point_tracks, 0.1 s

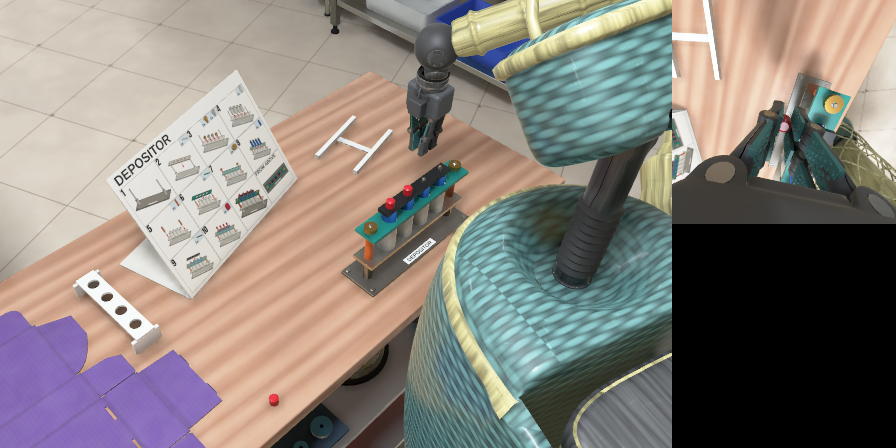R 186 -175 1427, -2 68 73, 71 52 -47, 13. Base. Camera 1106, 2 -69 -72
0: (429.1, 94.4, 1.340)
1: (416.4, 137.2, 1.435)
2: (428.2, 144.3, 1.420)
base: (0.000, 0.000, 0.000)

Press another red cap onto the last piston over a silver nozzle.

0: (432.0, 98.1, 1.294)
1: (421.2, 143.7, 1.386)
2: (428.8, 148.2, 1.377)
